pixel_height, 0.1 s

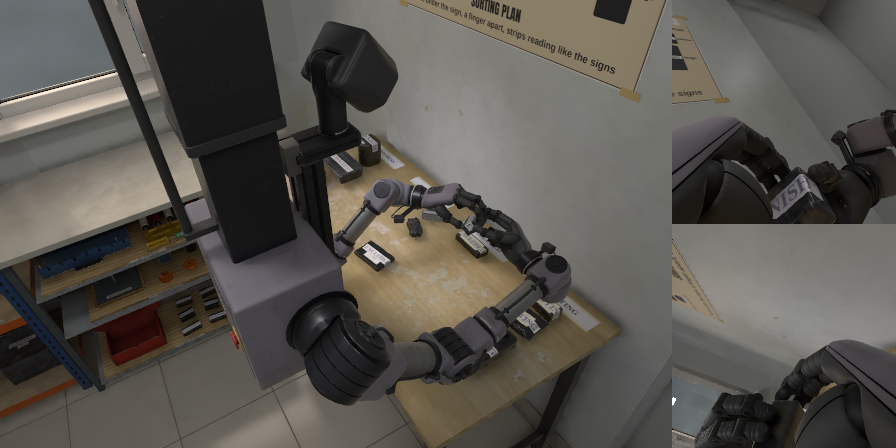R 294 811 896, -88 -25 41, 39 12 91, 53, tips 15 12 125, 24 80 125, 5 80 125, -12 43 56, -28 40 51. L 276 815 904, 74 55 -38, -52 83 20, 43, tips 15 -17 124, 23 -75 125, 5 -75 125, -12 -41 57, -27 -39 52. Base. Camera 1075, -6 66 75, 100 9 0

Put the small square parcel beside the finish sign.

R480220264500500500504t500498500i500503500m500503500r500500500l500500500 L472219261500500500485t501486498i499507499m500507498r500498499l500498499 B500500500
